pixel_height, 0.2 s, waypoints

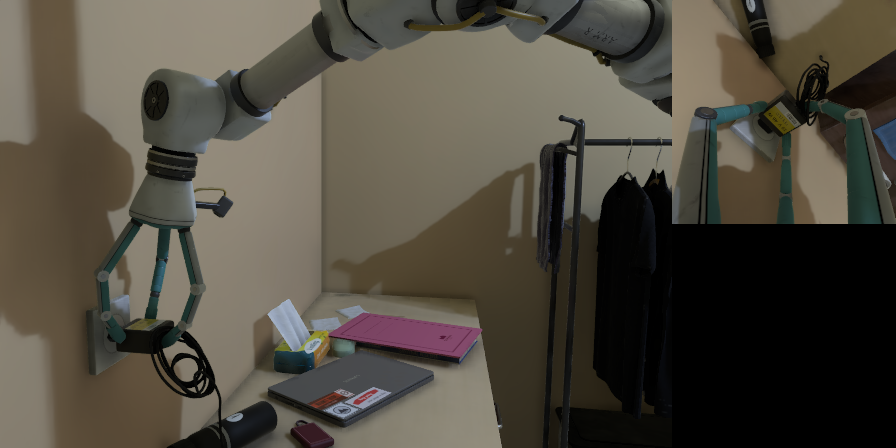R -245 231 721, -20 98 4, 16 7 -99, 55, tips 0 -35 199, 29 17 199, -26 20 199. Base. Camera 509, 0 13 99, 100 0 0

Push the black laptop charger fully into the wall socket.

R143329279500500501499t500496500i505502500m493499500 B500500500
